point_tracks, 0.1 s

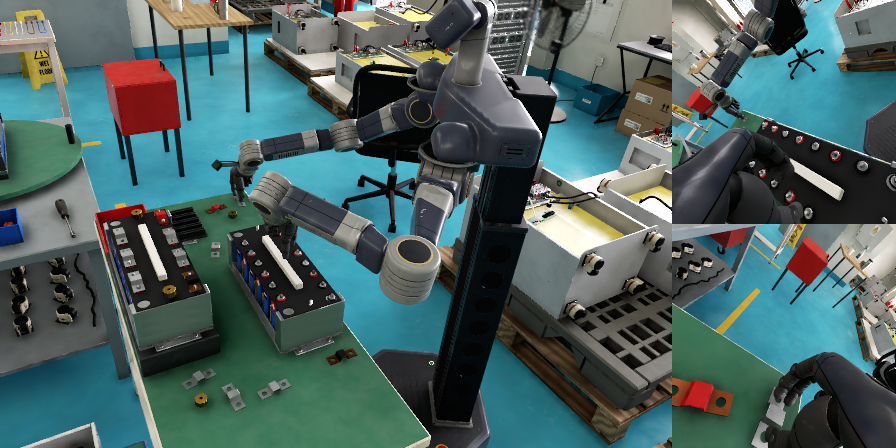R -327 -98 1816, -6 83 55, -41 -52 75, 29, tips 15 25 124, 24 69 125, 6 69 125, -10 40 66, -21 39 60. L -112 53 1230, -6 83 55, -6 55 -83, 29, tips 15 -25 125, 24 -69 126, 7 -69 125, -10 -40 66, -22 -39 59. Base. Camera 962, 6 -83 -55
0: (236.7, 162.2, 1.750)
1: (240.2, 197.6, 1.798)
2: (236.2, 190.6, 1.834)
3: (0.015, 0.025, 0.124)
4: (0.024, 0.069, 0.125)
5: (0.006, 0.069, 0.125)
6: (-0.010, 0.040, 0.066)
7: (-0.021, 0.039, 0.060)
10: (286.3, 201.4, 1.164)
11: (284.5, 252.7, 1.210)
12: (287.4, 240.0, 1.251)
13: (0.015, -0.025, 0.125)
14: (0.024, -0.069, 0.126)
15: (0.007, -0.069, 0.125)
16: (-0.010, -0.040, 0.066)
17: (-0.022, -0.039, 0.059)
base: (0.000, 0.000, 0.000)

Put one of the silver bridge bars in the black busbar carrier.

0: (236.8, 164.6, 1.755)
1: (240.3, 199.8, 1.803)
2: (236.4, 192.7, 1.840)
3: (0.015, 0.024, 0.125)
14: (0.024, -0.069, 0.125)
17: (-0.021, -0.039, 0.059)
